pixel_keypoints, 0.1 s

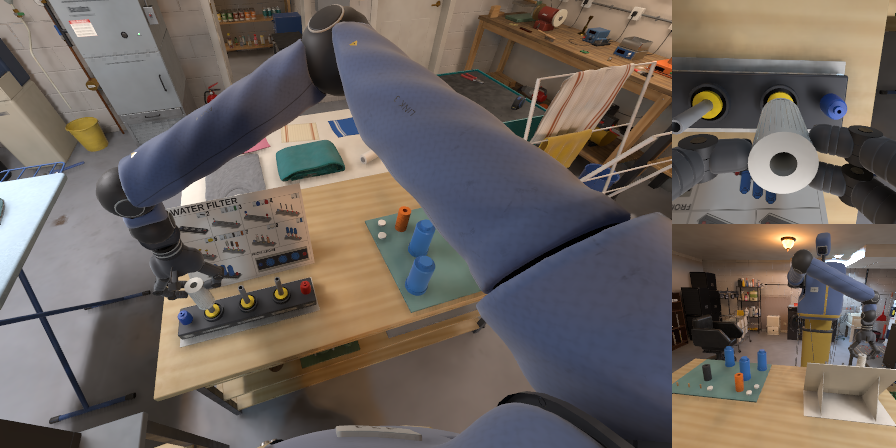R -379 176 767, -4 66 75, -97 15 -19, 37, tips 0 -33 158, 15 27 161, -15 27 161. Head -9 48. Camera 879, 0 -67 -74

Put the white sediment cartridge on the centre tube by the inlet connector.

R349569533372601527356605531t500506498i500495499m500495498 E500500
